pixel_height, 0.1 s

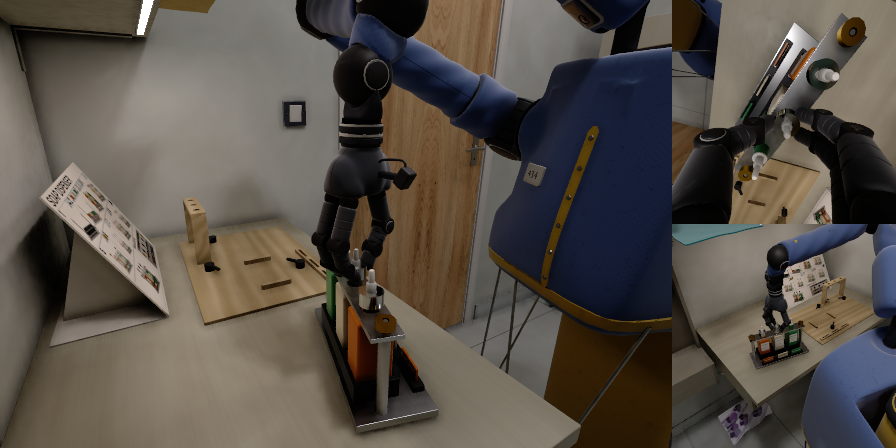R 32 229 504, -1 100 1, -72 0 -69, 24, tips 0 -23 176, 15 24 178, -15 24 177. Base. Camera 401, 0 31 95, 100 0 0

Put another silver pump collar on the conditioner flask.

R357261173500496500485t500503500i500496500m500497499 B500500500
